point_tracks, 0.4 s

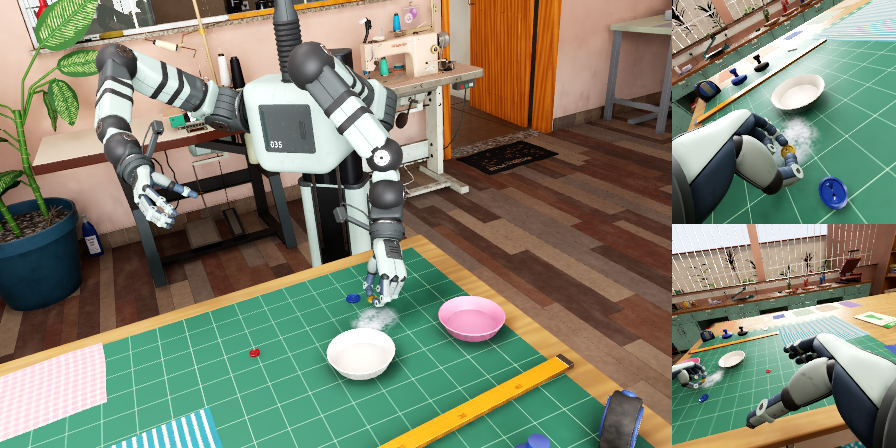R -286 -37 980, 88 47 6, -16 42 -89, 81, tips 13 -10 103, 18 89 104, 3 90 105, -11 90 102. L 66 141 953, -30 91 30, -34 -40 85, 6, tips 15 -25 90, 15 -51 92, 5 -36 58, -9 -34 52. Camera 580, -11 -89 -45
0: (123.3, 172.6, 0.973)
1: (192.5, 193.2, 1.025)
2: (169.7, 213.9, 0.935)
3: (0.013, -0.010, 0.103)
4: (0.018, 0.089, 0.104)
5: (0.003, 0.090, 0.105)
6: (-0.011, 0.090, 0.102)
10: (393.1, 241.5, 0.916)
11: (368.5, 297.0, 0.964)
12: (374.1, 304.5, 0.942)
13: (0.015, -0.025, 0.090)
14: (0.015, -0.051, 0.092)
15: (0.005, -0.036, 0.058)
16: (-0.009, -0.034, 0.052)

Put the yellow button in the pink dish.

0: (123.2, 172.2, 0.974)
1: (192.3, 192.9, 1.026)
2: (169.5, 213.5, 0.936)
10: (424.4, 224.6, 0.880)
11: (400.9, 287.9, 0.914)
12: (408.7, 292.7, 0.899)
13: (0.015, -0.028, 0.089)
14: (0.015, -0.048, 0.091)
15: (0.005, -0.036, 0.057)
16: (-0.009, -0.034, 0.051)
